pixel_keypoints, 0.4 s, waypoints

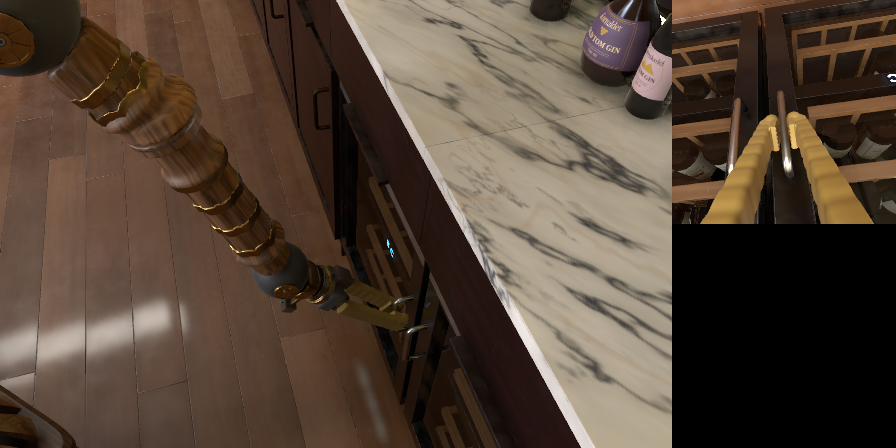R 119 184 1170, 66 34 67, -26 -74 63, 9. Camera 1530, -1 -64 -77

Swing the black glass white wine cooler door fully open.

R476609501518644498517631493
